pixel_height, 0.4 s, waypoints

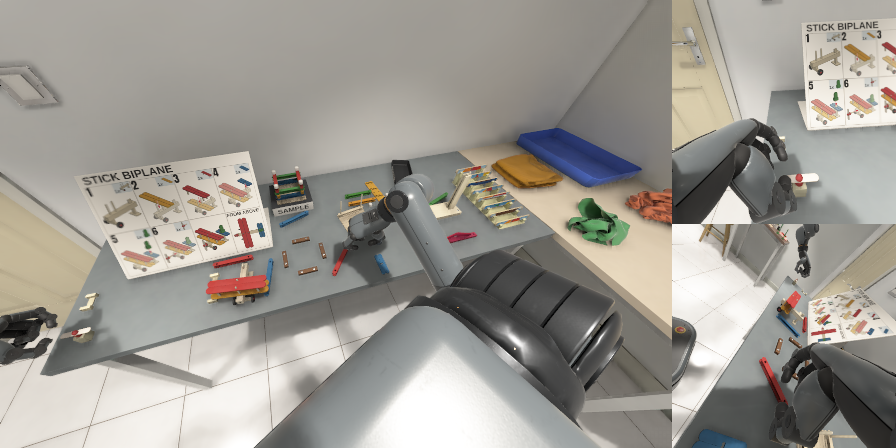R 76 520 378, 4 99 12, -100 5 -8, 15, tips 17 24 107, 26 68 109, 6 44 75, -13 40 66. L -640 545 149, 47 84 28, 51 0 -86, 9, tips 17 -28 108, 26 -64 109, 6 -43 75, -13 -40 67. Base. Camera 609, 0 75 66, 100 0 0

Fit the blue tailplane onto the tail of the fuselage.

R381255038486503504501t500500500i500500500m500500500r500500500 L052333064500500500501t500500500i500500500m500500500r500500500 B500500500
